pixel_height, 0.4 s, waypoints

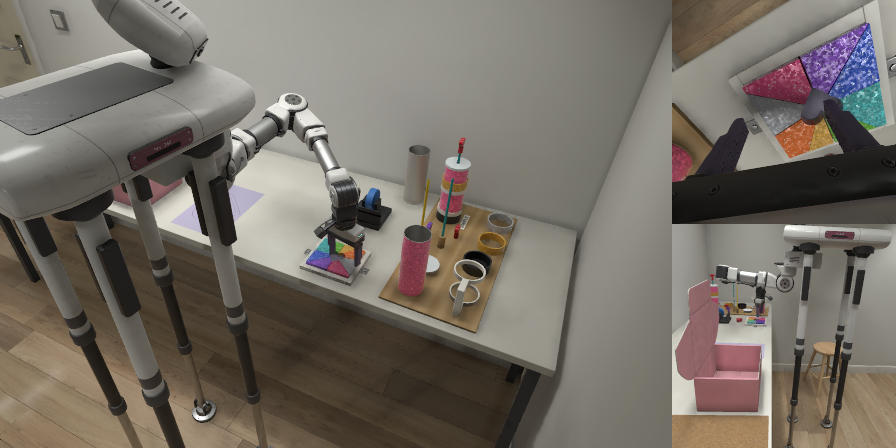R 30 943 1070, 2 100 3, -77 0 64, 84. Base. Camera 1003, 0 61 79, 100 0 0

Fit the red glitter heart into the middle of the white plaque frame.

R347245069501424491500 B500500500
